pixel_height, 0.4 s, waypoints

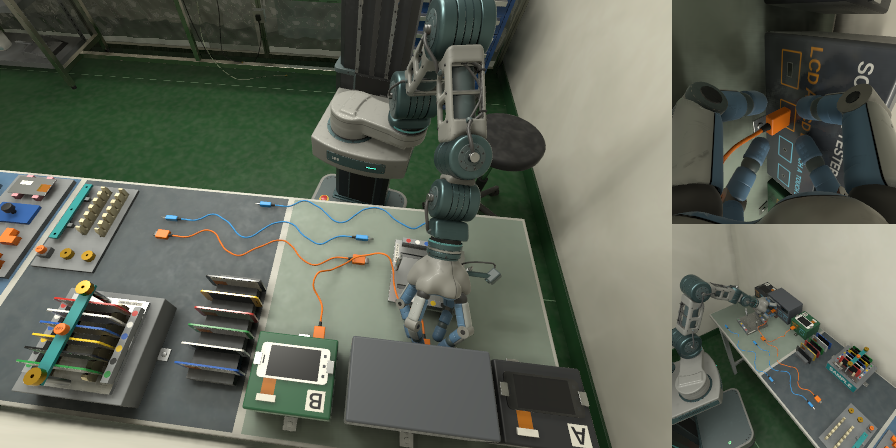R 174 630 150, -12 66 -74, -72 -57 -39, 47, tips 0 -36 157, 30 0 155, 0 30 155, -36 0 157. Base. Camera 689, 0 84 54, 100 0 0

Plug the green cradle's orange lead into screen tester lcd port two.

R424318089499511499531t500500500i527500506m500531506r500500500 B500500500
